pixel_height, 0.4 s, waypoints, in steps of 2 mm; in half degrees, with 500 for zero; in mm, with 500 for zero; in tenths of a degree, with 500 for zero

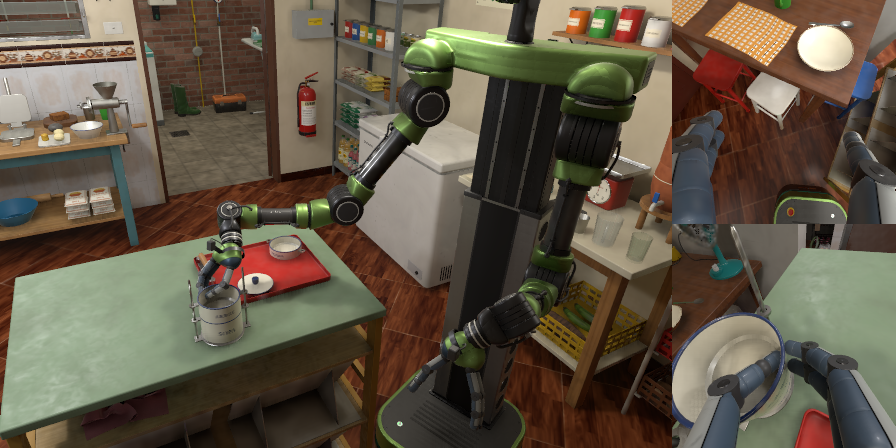R -337 825 1092, -43 63 -65, -81 5 59, 1, tips 0 -9 145, 12 8 146, -12 10 147. L 241 813 713, -34 82 -46, -75 6 66, 126, tips 0 75 145, 12 -74 147, -12 -74 147. Base. Camera 1814, 1 48 88, 100 -2 0

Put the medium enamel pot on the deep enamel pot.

R206292494499500500517t500491500i500508500m500508500 L444402501500500500500 B500500500
